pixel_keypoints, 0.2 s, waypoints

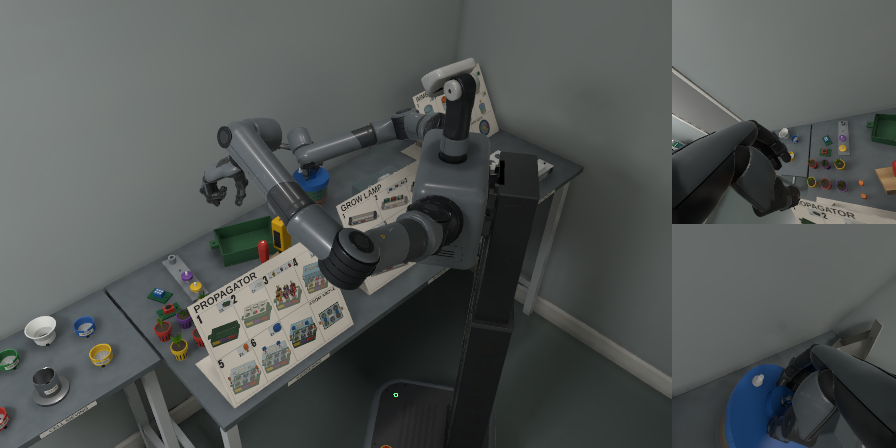R -92 -188 2173, 1 77 64, 38 -59 71, 37, tips 15 14 123, 25 67 124, 6 68 124, -13 41 58. L -252 -59 1416, 1 77 64, 98 12 -17, 33, tips 17 -22 124, 26 -72 125, 6 -71 124, -13 -40 67. Base. Camera 1366, -1 -77 -64

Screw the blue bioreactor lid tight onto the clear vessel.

R472373496469424494477409498t500494500i501508500m500508500r500499501 L384397500403463500379459500t500500500i500501500m500500500r500500498 B500500501
